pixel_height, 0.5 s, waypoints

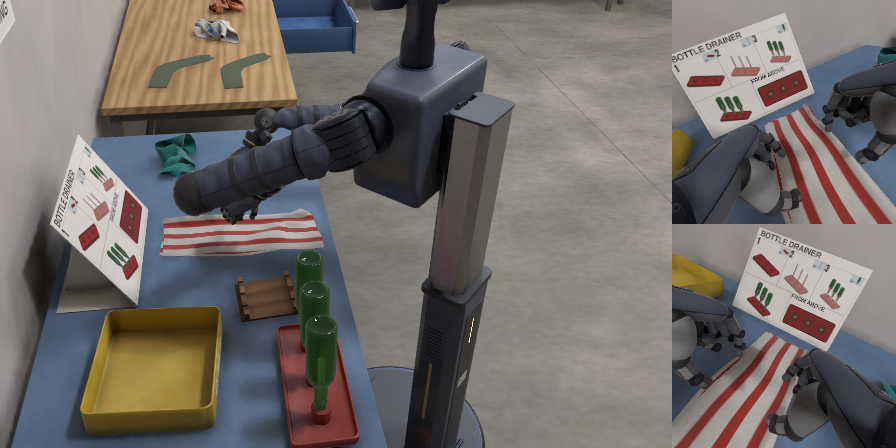R -255 1062 1614, 8 94 -32, -97 0 -24, 32, tips 15 14 124, 15 79 126, 6 44 74, -10 40 66, -21 39 59. L -236 1062 1510, -4 94 34, 99 0 11, 32, tips 15 -15 124, 15 -79 126, 6 -44 74, -10 -41 66, -22 -39 60. Base. Camera 1163, 1 58 81, 100 -2 0

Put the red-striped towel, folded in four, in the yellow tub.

R238218017500497501499t500500500i500500500m500500500r500501499l500500500 L241240017500498500500t500500500i500500500m500501500r500500500l500500500 B500500500
